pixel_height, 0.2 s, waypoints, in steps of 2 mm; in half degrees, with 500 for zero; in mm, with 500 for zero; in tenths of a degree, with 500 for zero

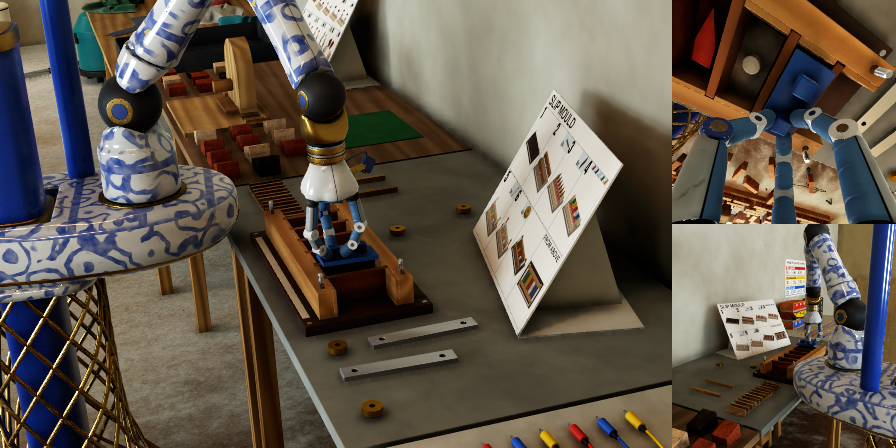R -48 677 1597, 1 100 1, 26 0 -96, 17, tips 0 -18 146, 14 8 147, -14 8 146. Base. Camera 1638, -2 37 93, 100 7 0

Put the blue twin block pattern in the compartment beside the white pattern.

R336252475499500500484t500508496i488493494m511495494 B500500500
